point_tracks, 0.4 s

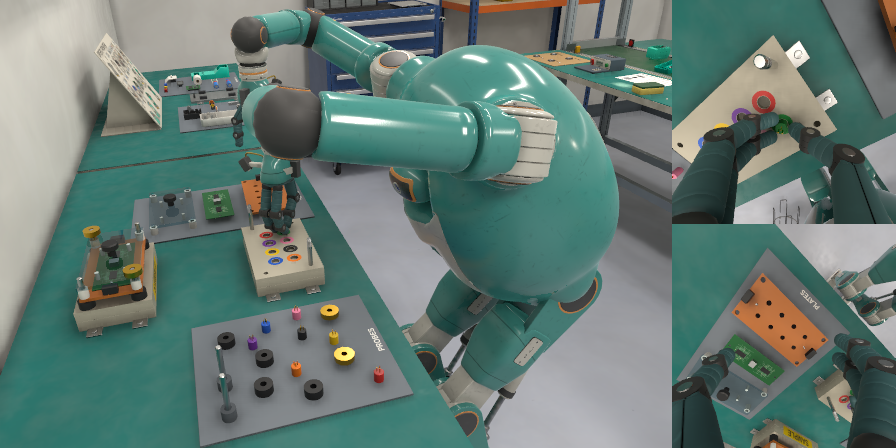R -167 -179 1235, 5 88 47, 87 20 -46, 110, tips 0 -64 146, 12 63 147, -12 63 147. L -103 -1 1075, 3 91 41, 42 -38 83, 11, tips 0 14 145, 12 -14 146, -12 -15 146. Base. Camera 1347, -5 -88 -46
0: (254.5, 89.8, 1.179)
1: (237.8, 139.4, 1.264)
2: (284.5, 146.9, 1.205)
3: (0.000, -0.064, 0.146)
4: (0.012, 0.063, 0.147)
5: (-0.012, 0.063, 0.147)
10: (278.1, 164.0, 1.026)
11: (286.3, 219.8, 1.088)
12: (278.5, 225.8, 1.062)
13: (0.000, 0.014, 0.145)
14: (0.012, -0.014, 0.146)
15: (-0.012, -0.015, 0.146)
base: (0.000, 0.000, 0.000)

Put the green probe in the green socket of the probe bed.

10: (278.6, 149.0, 0.998)
11: (287.5, 206.8, 1.061)
12: (278.4, 213.5, 1.032)
13: (0.000, 0.017, 0.146)
14: (0.012, -0.015, 0.146)
